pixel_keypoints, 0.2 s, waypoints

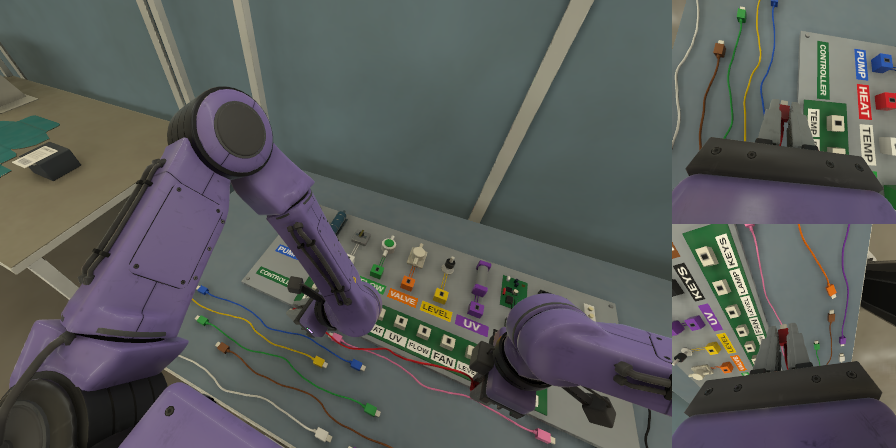R 234 263 479, -1 67 74, -46 66 -60, 15. L -88 194 669, -59 25 77, 50 -64 59, 15. Base. Camera 692, 0 -68 -73

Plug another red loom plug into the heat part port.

R678676459638705464636722483 L485595457465607463460618476 B500500501
